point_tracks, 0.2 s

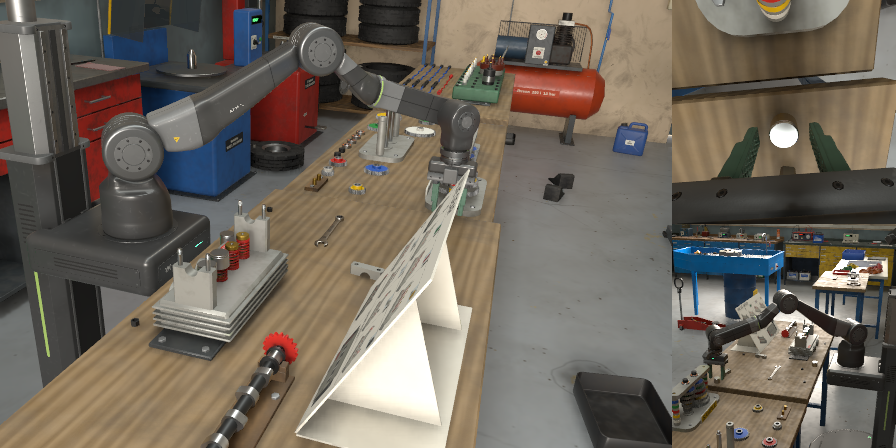R 273 -38 1510, -5 92 39, 96 16 -24, 53. Base. Camera 1400, 5 -92 -40
0: (452.6, 160.4, 1.463)
1: (431.7, 205.1, 1.519)
2: (461.3, 209.6, 1.501)
base: (0.000, 0.000, 0.000)

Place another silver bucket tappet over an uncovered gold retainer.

0: (452.0, 165.5, 1.467)
1: (431.2, 209.9, 1.523)
2: (460.7, 214.4, 1.506)
